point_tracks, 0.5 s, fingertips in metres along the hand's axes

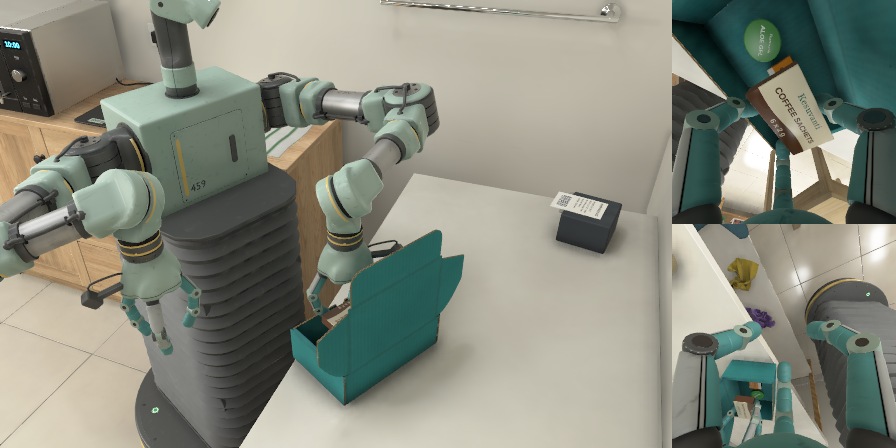R -266 168 946, 8 85 52, -22 -49 84, 56, tips 0 -36 146, 31 18 146, -31 18 147. L 19 152 1080, 3 83 56, 64 42 -64, 62, tips 0 45 147, 30 -19 145, -31 -20 145. Base. Camera 848, -3 -83 -56
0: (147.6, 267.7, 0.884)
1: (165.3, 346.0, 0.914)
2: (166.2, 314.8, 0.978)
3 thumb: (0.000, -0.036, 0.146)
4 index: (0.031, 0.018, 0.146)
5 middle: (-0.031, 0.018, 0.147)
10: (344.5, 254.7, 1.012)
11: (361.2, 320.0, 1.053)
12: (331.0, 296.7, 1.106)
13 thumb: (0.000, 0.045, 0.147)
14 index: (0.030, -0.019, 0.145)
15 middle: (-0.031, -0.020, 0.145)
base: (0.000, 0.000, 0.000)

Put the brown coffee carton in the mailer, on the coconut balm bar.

0: (147.5, 267.7, 0.884)
1: (165.3, 346.1, 0.914)
2: (166.2, 314.8, 0.978)
10: (345.2, 278.3, 1.041)
11: (358.7, 338.7, 1.087)
12: (334.6, 319.3, 1.130)
13 thumb: (0.000, 0.027, 0.143)
14 index: (0.031, -0.008, 0.144)
15 middle: (-0.032, -0.008, 0.144)
